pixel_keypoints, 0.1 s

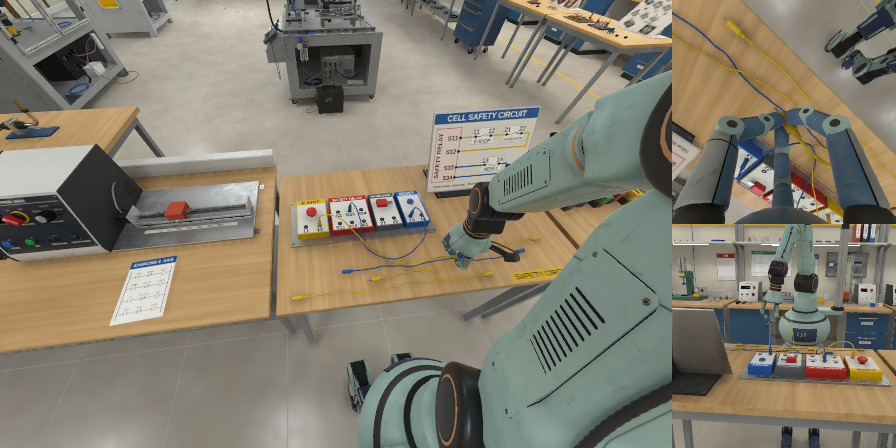R 342 90 633, 15 53 83, -94 34 -4, 7, tips 0 -9 143, 12 4 144, -12 3 144. Base. Camera 715, 0 -58 -81

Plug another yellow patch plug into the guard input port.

R630499501615532502610536499t500501500i492499496m509499496 B500500500
